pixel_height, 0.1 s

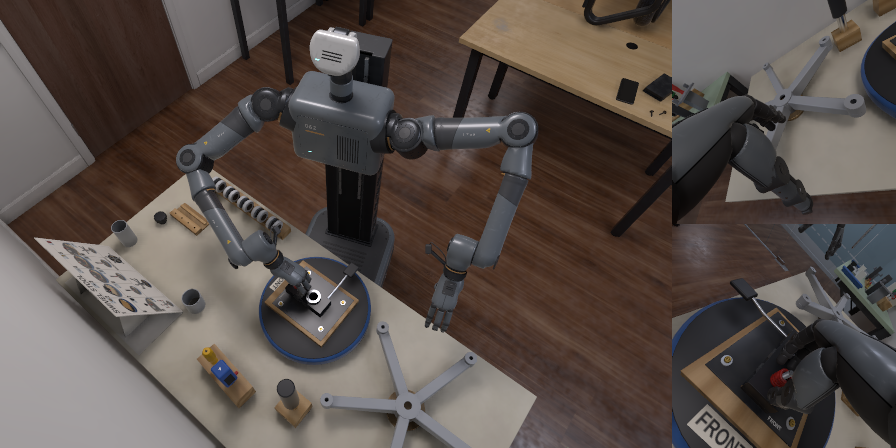R -140 1381 653, -2 100 1, 90 2 -44, 33, tips 17 22 124, 26 72 125, 6 72 125, -15 72 121. L 290 1314 536, 0 100 0, 33 -1 94, 96, tips 17 13 122, 29 -106 123, 6 -107 125, -18 -107 121. Base. Camera 1516, -1 84 54, 100 1 0

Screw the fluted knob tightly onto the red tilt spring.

R296281139500500500502t500498500i500502500m500503500r500502500 L435307201
